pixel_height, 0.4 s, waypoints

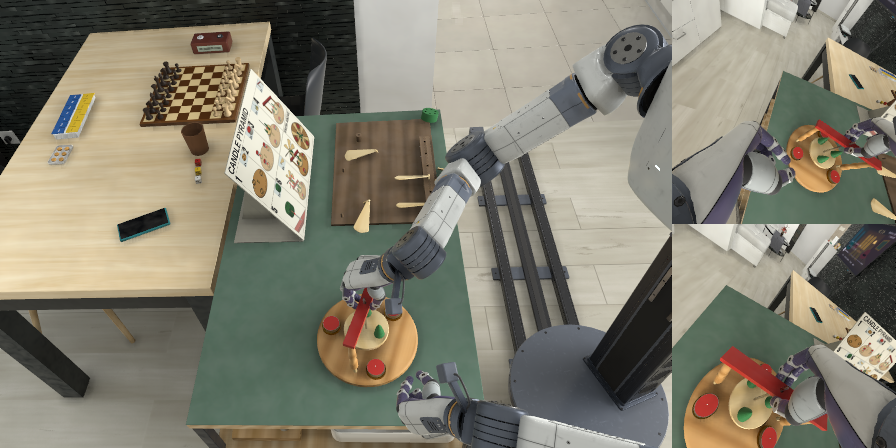R -22 923 558, 0 100 1, -95 0 32, 19, tips 16 29 124, 24 63 125, 6 63 125, -10 43 56, -22 42 51. L 64 891 375, 0 57 82, 87 -41 28, 0, tips 15 -37 124, 16 -57 126, 6 -44 74, -10 -40 66, -22 -39 59. Base. Camera 1084, -7 77 64, 100 9 0

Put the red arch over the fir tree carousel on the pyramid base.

R363303157500500500485t502518494i499491497m500491497r500500500l501499500 L414379194t500500500i500500500m500500500r500500500l500500500 B500500500
